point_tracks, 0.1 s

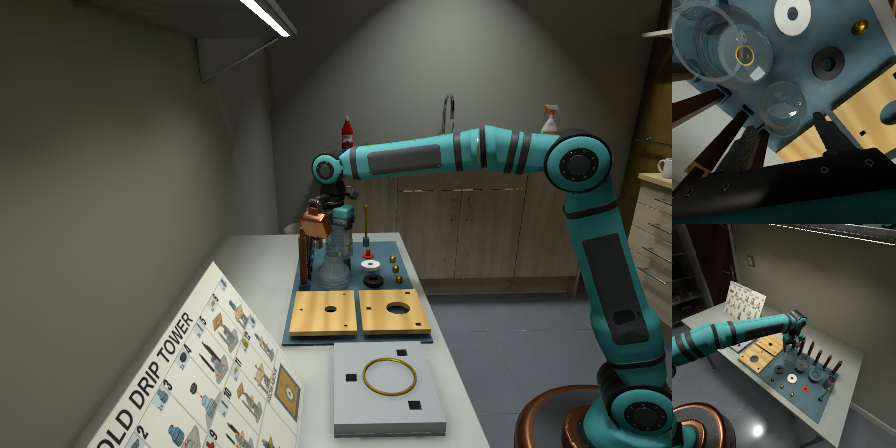R -8 64 1127, 2 94 33, 87 14 -47, 78. Camera 562, -2 -94 -33
0: (331.2, 204.3, 1.088)
1: (317.2, 243.0, 1.150)
2: (347.9, 249.1, 1.104)

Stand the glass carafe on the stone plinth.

0: (331.3, 211.8, 1.096)
1: (317.3, 249.8, 1.159)
2: (347.9, 256.1, 1.112)
